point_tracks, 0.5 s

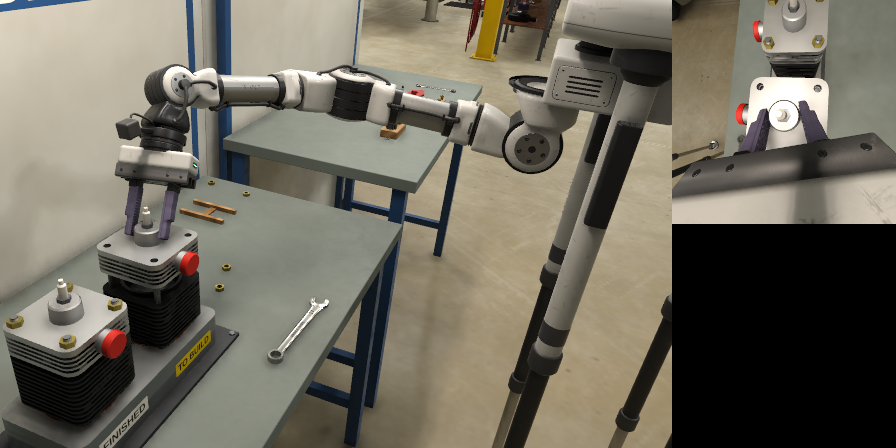R -285 9 860, -13 99 -11, -99 -12 6, 41. Base. Camera 695, 8 -87 -48
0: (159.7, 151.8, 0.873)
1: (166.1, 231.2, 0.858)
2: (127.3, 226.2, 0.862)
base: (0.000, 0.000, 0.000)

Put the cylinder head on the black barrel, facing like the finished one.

0: (161.2, 157.6, 0.880)
1: (164.2, 236.0, 0.864)
2: (132.1, 231.9, 0.867)
